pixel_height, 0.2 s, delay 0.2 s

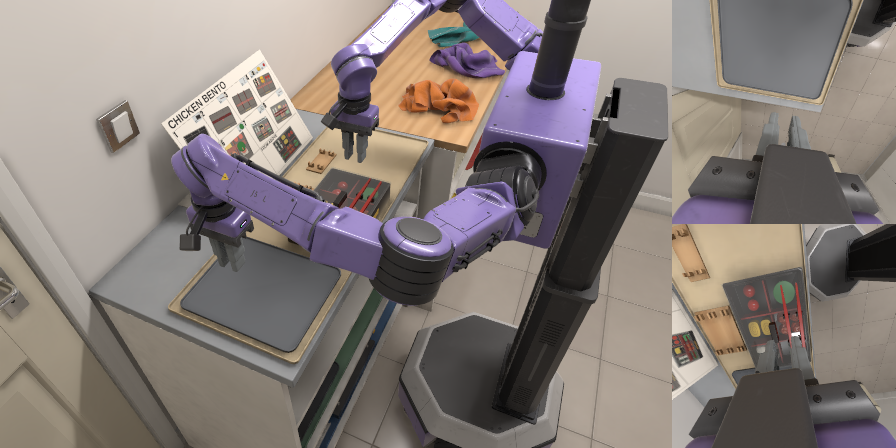R 16 654 915, 0 100 0, 90 0 -44, 22. L -214 635 580, 0 100 0, 90 0 -44, 18. Base. Camera 850, -3 69 72, 100 4 0

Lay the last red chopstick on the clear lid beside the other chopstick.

done
